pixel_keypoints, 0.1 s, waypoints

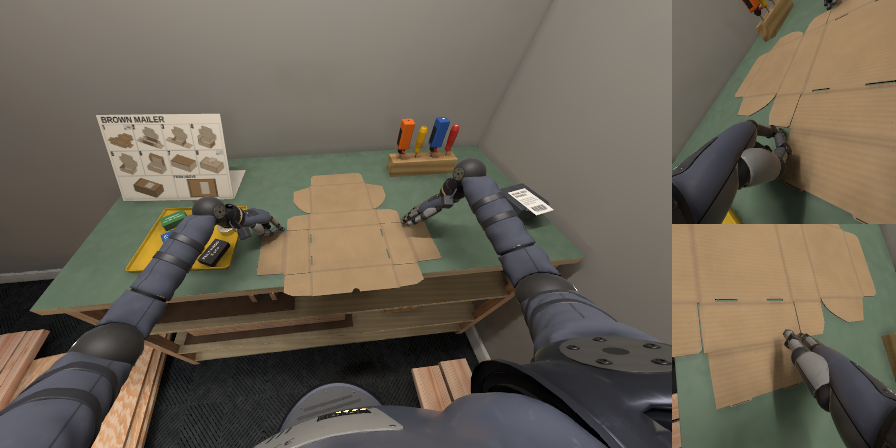R 315 20 728, 32 80 50, -70 -15 69, 30, tips 56 104 74, 27 143 97, 4 154 102, -18 145 97, -39 120 88. L -229 44 740, 0 66 75, -63 59 -51, 0, tips 33 -78 94, 28 -106 124, 6 -40 64, -10 -38 59, -22 -38 55. Base. Head -13 49. Camera 1474, 0 -66 -75

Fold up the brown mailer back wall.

R590464494604514489586509499t500500500i500500500m500500500r500500501l499502497 L421484496429525496433519496t500500500i501496498m500500500r500500500l500500500 B500500501 E503500
